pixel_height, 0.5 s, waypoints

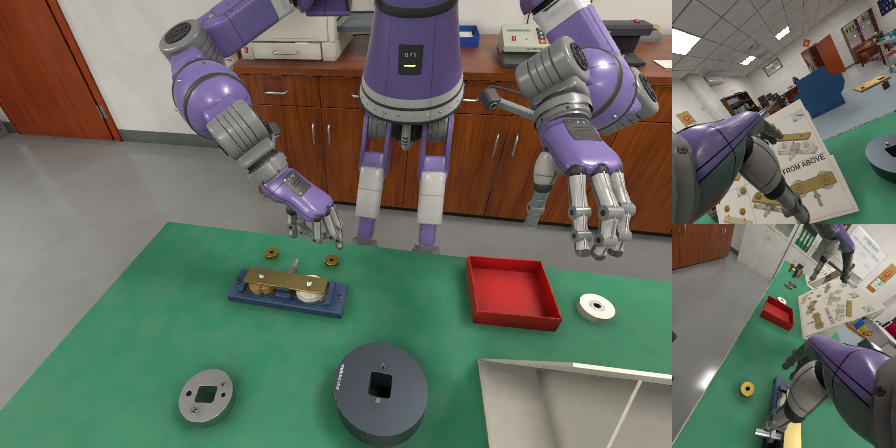R -59 432 474, 0 100 0, 90 0 -43, 52, tips 15 4 126, 20 93 127, 5 50 103, -10 40 66. L 258 307 333, -8 90 -42, -2 42 91, 96, tips 15 12 123, 21 -106 124, 4 -106 125, -13 -107 122. Base. Camera 534, -3 65 76, 100 5 0

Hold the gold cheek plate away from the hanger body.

R314236102500500500518t500485497i495511498m501494471r500500500 L556230228t500500500
